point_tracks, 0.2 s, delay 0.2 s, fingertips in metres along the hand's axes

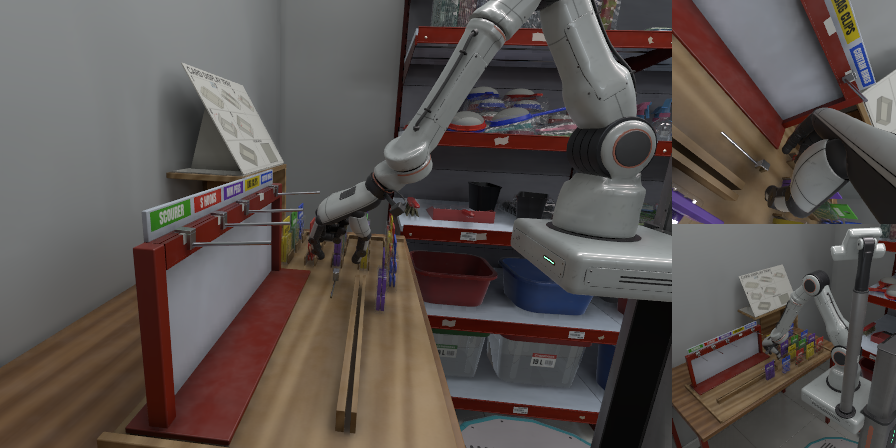R 5 75 892, -3 82 57, -99 -10 9, 41, tips 21 23 176, 21 109 178, 9 62 105, -14 57 94, -30 55 85. Base. Camera 356, 4 -97 -24
0: (338.8, 212.8, 0.823)
1: (349.6, 255.4, 0.889)
2: (324.7, 252.7, 0.895)
3 thumb: (0.021, 0.023, 0.176)
4 index: (0.021, 0.109, 0.178)
5 middle: (0.009, 0.062, 0.105)
6 ring: (-0.014, 0.057, 0.094)
7 little: (-0.030, 0.055, 0.085)
base: (0.000, 0.000, 0.000)

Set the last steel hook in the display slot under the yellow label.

0: (338.4, 213.3, 0.822)
1: (349.0, 255.9, 0.889)
2: (323.9, 253.1, 0.894)
3 thumb: (0.022, 0.022, 0.176)
6 ring: (-0.014, 0.057, 0.093)
7 little: (-0.031, 0.056, 0.084)
